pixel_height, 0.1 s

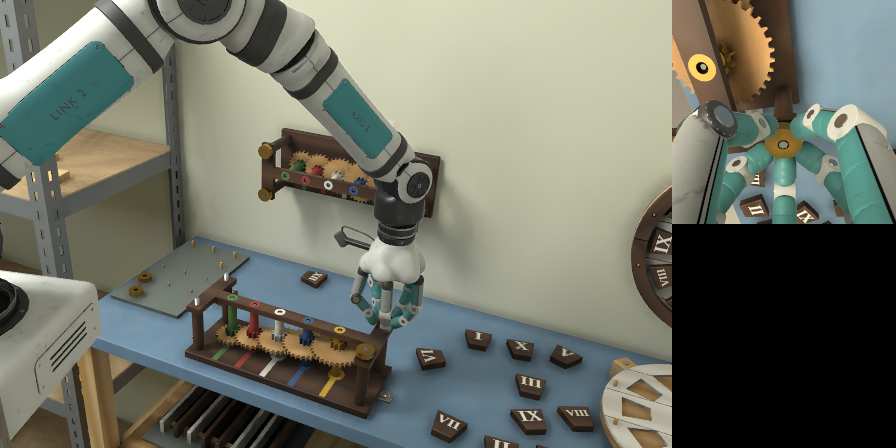R 119 564 840, 0 100 0, 100 0 8, 20, tips 0 -21 145, 19 -5 145, 9 15 146, -8 13 146, -17 -2 146. Base. Camera 688, 3 43 90, 100 -6 0

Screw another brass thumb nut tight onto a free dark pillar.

R383315125501552501485t500515492i478506487m488480485r512481485l528503482 B500500500
